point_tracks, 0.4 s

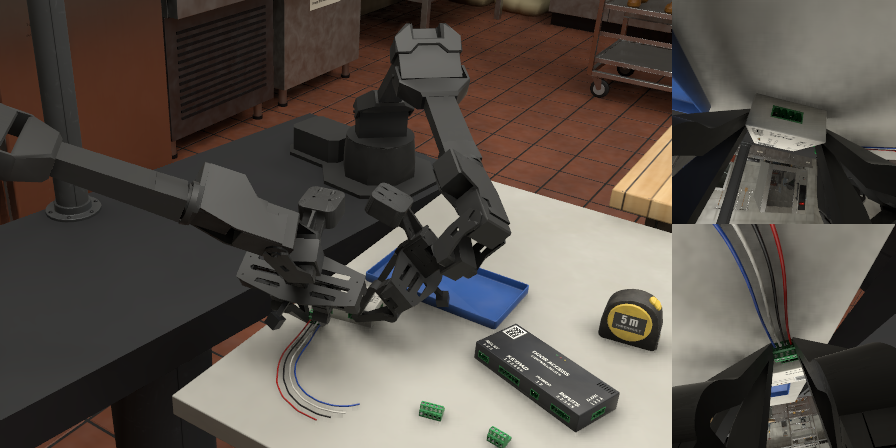R -26 115 1059, 16 51 84, -93 -21 31, 19. L 40 103 1100, -67 49 56, -39 41 -82, 55. Camera 634, 3 -88 -48
0: (294.9, 269.7, 0.958)
1: (328.7, 318.0, 1.053)
2: (300.0, 310.5, 1.065)
10: (432.9, 259.1, 1.033)
11: (354.9, 315.9, 1.069)
12: (375.4, 287.8, 1.131)

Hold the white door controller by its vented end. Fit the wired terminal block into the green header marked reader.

0: (296.6, 268.1, 0.961)
1: (326.3, 315.3, 1.058)
2: (304.9, 309.8, 1.067)
10: (432.9, 259.1, 1.033)
11: (356.2, 313.9, 1.073)
12: (374.0, 289.7, 1.127)
